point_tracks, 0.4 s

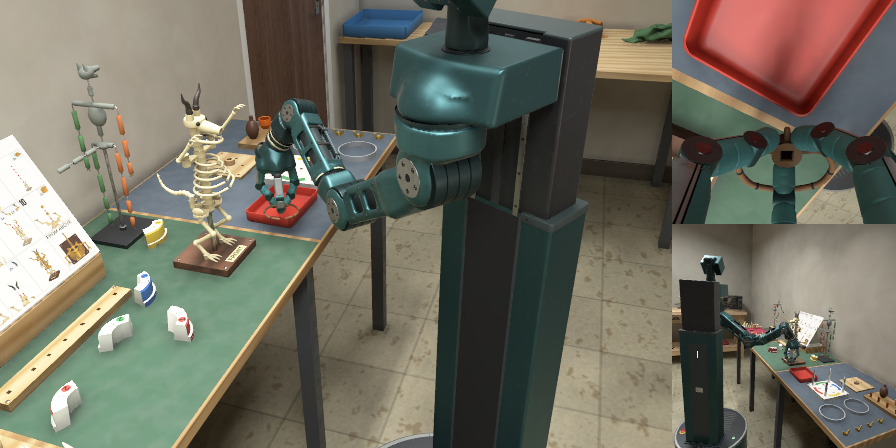R -136 -50 1567, 5 87 49, 93 14 -34, 17, tips 0 -13 152, 13 8 152, -19 11 152. Base. Camera 1592, -4 -87 -50
0: (274.1, 156.4, 1.509)
1: (271.8, 201.2, 1.574)
2: (285.7, 203.2, 1.561)
3: (0.000, -0.013, 0.152)
4: (0.013, 0.008, 0.152)
5: (-0.019, 0.011, 0.152)
base: (0.000, 0.000, 0.000)

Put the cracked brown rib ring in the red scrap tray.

0: (275.3, 148.8, 1.564)
1: (276.3, 192.0, 1.630)
2: (283.1, 194.3, 1.618)
3: (-0.001, -0.005, 0.147)
4: (-0.009, 0.004, 0.140)
5: (0.003, -0.001, 0.140)
